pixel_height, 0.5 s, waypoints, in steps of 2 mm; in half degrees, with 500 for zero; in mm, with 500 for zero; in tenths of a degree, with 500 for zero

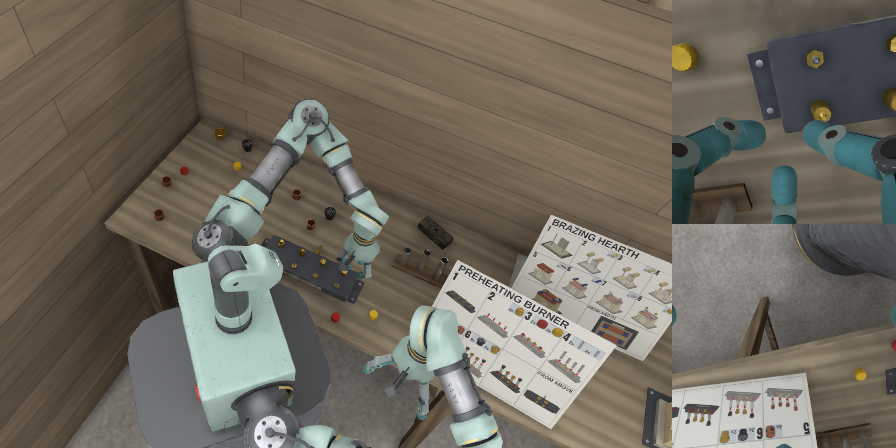R 257 1074 383, 0 100 0, -35 0 94, 142, tips 0 -82 147, 71 41 147, -71 41 147. L 188 1269 764, 0 100 0, -100 0 9, 30, tips 0 23 147, 20 -11 146, -20 -11 146. Base. Camera 2232, 8 81 58, 99 -10 0

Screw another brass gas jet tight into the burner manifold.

R405375579 L360218474503426497501i500500500m500500500 B500500500
